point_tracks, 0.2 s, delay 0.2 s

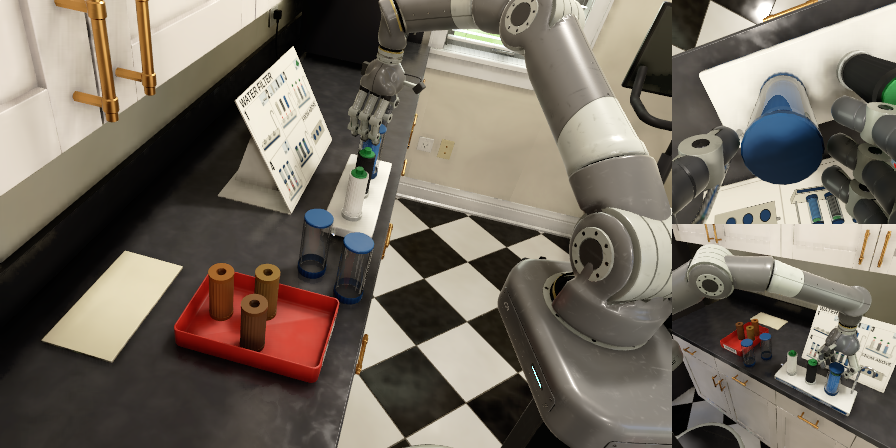R 100 -248 1272, -14 79 60, -56 44 -70, 67, tips 0 -46 176, 30 43 178, 0 44 179, -30 43 178. Camera 1640, 14 -79 -60
0: (383.2, 81.6, 1.200)
1: (382.1, 121.4, 1.303)
2: (365.2, 131.6, 1.242)
3: (0.000, -0.046, 0.176)
4: (0.030, 0.043, 0.178)
5: (0.000, 0.044, 0.179)
6: (-0.030, 0.043, 0.178)

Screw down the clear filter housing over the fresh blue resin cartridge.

0: (383.4, 81.7, 1.200)
1: (374.9, 120.3, 1.302)
2: (373.1, 133.1, 1.242)
3: (0.000, -0.042, 0.176)
4: (0.030, 0.038, 0.178)
5: (0.000, 0.038, 0.178)
6: (-0.030, 0.038, 0.178)
